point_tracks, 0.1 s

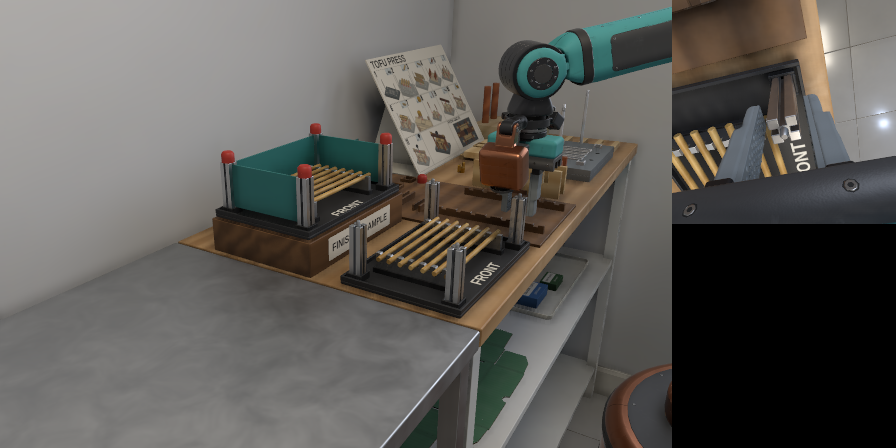R 306 -30 1052, 1 93 36, 82 19 -53, 32. Base. Camera 439, -1 -93 -36
0: (524.6, 134.6, 1.009)
1: (502.8, 202.3, 1.066)
2: (533.3, 207.8, 1.038)
base: (0.000, 0.000, 0.000)

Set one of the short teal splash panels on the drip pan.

0: (524.7, 131.8, 1.007)
1: (502.8, 199.7, 1.064)
2: (533.4, 205.3, 1.036)
